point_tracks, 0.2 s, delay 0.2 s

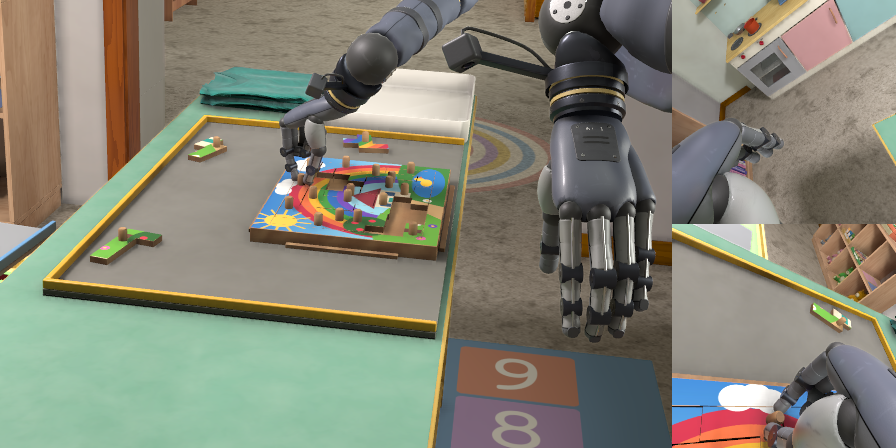R -52 -76 1687, -6 93 36, -79 -27 55, 2, tips 15 34 125, 16 58 125, 6 44 70, -10 40 63, -21 39 57. L 182 52 888, -5 93 37, -2 -37 93, 96, tips 15 12 123, 21 -106 124, 4 -106 125, -13 -107 122, -28 -104 102. Base. Camera 595, 5 -93 -37
0: (304.5, 96.3, 1.644)
1: (306.4, 174.9, 1.681)
2: (295.1, 171.4, 1.693)
3: (0.015, 0.034, 0.125)
4: (0.016, 0.058, 0.125)
5: (0.006, 0.044, 0.070)
6: (-0.010, 0.040, 0.063)
7: (-0.021, 0.039, 0.057)
10: (582.1, 144.9, 0.844)
11: (548.4, 259.5, 0.942)
12: (579.2, 321.2, 0.834)
13: (0.015, 0.012, 0.123)
14: (0.021, -0.106, 0.124)
15: (0.004, -0.106, 0.125)
16: (-0.013, -0.107, 0.122)
17: (-0.028, -0.104, 0.102)
base: (0.000, 0.000, 0.000)

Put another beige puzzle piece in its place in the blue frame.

0: (304.7, 89.1, 1.640)
1: (309.8, 169.0, 1.674)
2: (292.2, 163.6, 1.693)
3: (0.015, 0.025, 0.125)
4: (0.015, 0.069, 0.125)
5: (0.006, 0.044, 0.072)
6: (-0.010, 0.040, 0.064)
7: (-0.021, 0.039, 0.058)
10: (582.1, 144.8, 0.844)
11: (548.4, 259.4, 0.942)
12: (579.2, 321.1, 0.834)
